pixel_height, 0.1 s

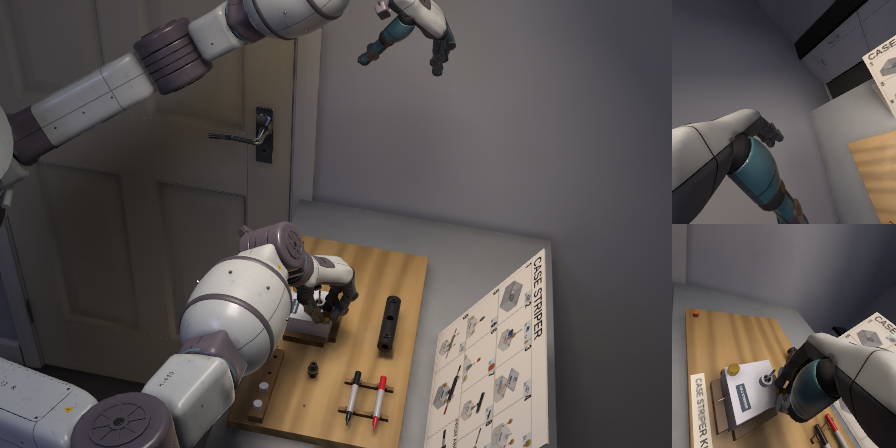R 45 1061 1053, 3 100 2, 85 -4 52, 8, tips 21 44 153, 34 73 154, 9 72 154. L 166 680 1332, -21 93 31, -97 -16 -21, 119, tips 21 14 152, 30 -130 154, 6 -130 154. Base. Camera 1157, 4 63 78, 100 -6 0

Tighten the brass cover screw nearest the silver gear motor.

R324310095500543500492t501507498i499497499m499497499 L402060477t500500500 B500500500
